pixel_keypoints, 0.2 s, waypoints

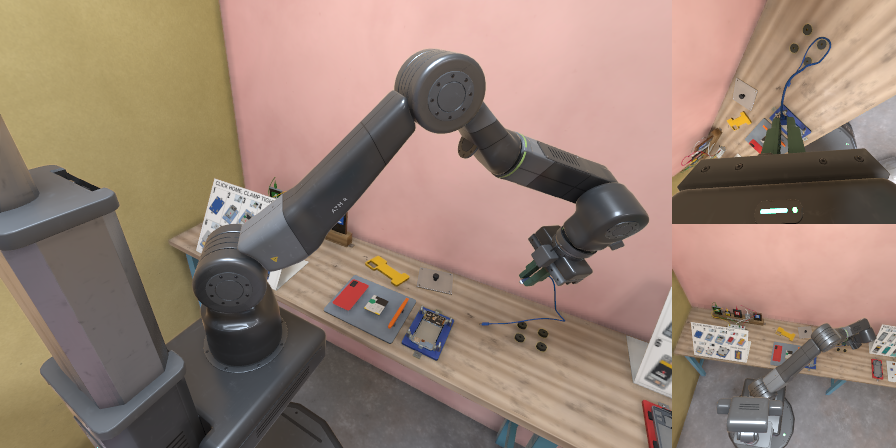R 424 118 731, -17 61 78, 19 79 -58, 8. Base. Camera 711, 2 -85 -52

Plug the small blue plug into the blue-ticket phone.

R731505467691546473696558481 B500500500
